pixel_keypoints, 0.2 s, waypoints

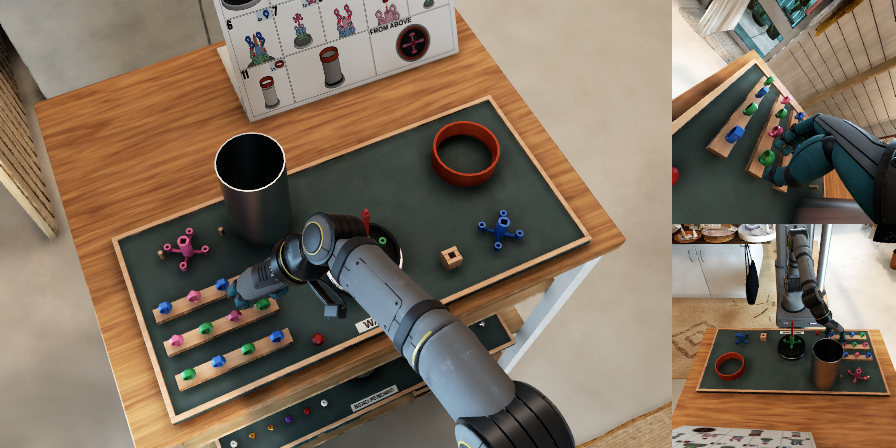R -109 107 980, -2 32 95, -98 16 -8, 27, tips 12 20 105, 20 59 106, 5 59 106. Base. Camera 968, -1 -47 -88

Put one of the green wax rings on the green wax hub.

R419585514439609512414616513t501506500i500495500m500497500 B500500500
